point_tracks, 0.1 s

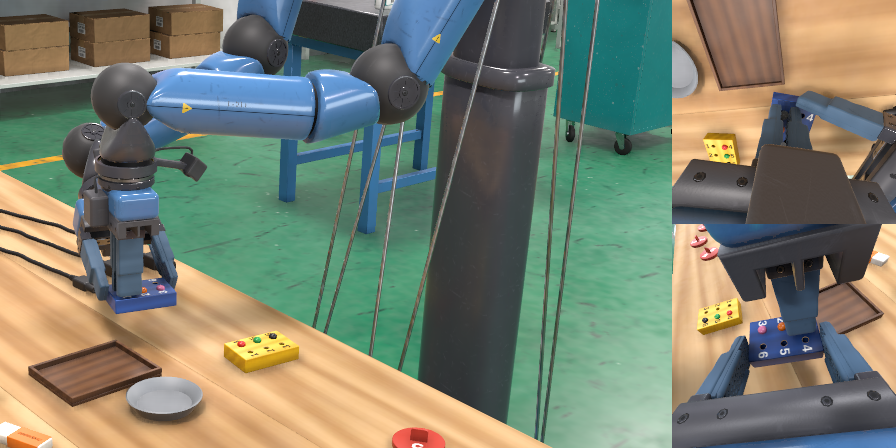R -242 70 1300, 37 75 -55, -89 11 -45, 74. L -247 69 1266, -6 94 33, -46 -32 83, 9. Camera 579, 5 -94 -33
0: (110.0, 207.5, 1.366)
1: (172.3, 275.4, 1.321)
2: (96.8, 285.6, 1.279)
10: (125.3, 184.4, 1.226)
11: (122.3, 277.0, 1.278)
12: (129.4, 285.8, 1.254)

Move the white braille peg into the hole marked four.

0: (110.3, 208.1, 1.367)
1: (167.9, 276.8, 1.319)
2: (101.9, 285.9, 1.282)
10: (125.3, 174.6, 1.223)
11: (123.6, 269.1, 1.271)
12: (128.5, 275.2, 1.254)
